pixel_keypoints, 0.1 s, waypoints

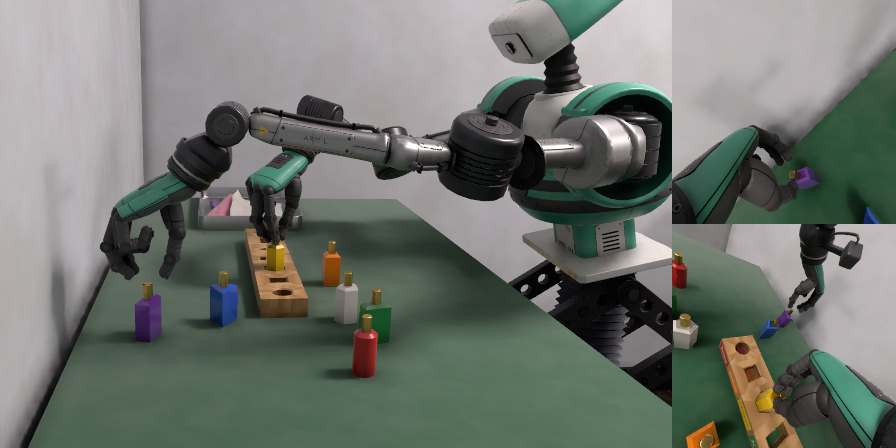R -99 16 1074, -6 97 24, -69 13 -71, 4, tips 14 35 124, 23 54 126, 6 55 126, -10 43 56, -22 42 51. L -247 57 849, -5 97 23, 100 5 3, 29, tips 15 -25 124, 24 -68 125, 6 -69 125, -10 -40 66, -21 -39 60. Base. Camera 370, 5 -97 -24

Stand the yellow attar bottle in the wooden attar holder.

R442411502444518500435520503t501509497i499497498m500495498r500500500l501499501 L312443504329578503296576504t500496499i500502499m500503500r500500499l500501500 B500500500
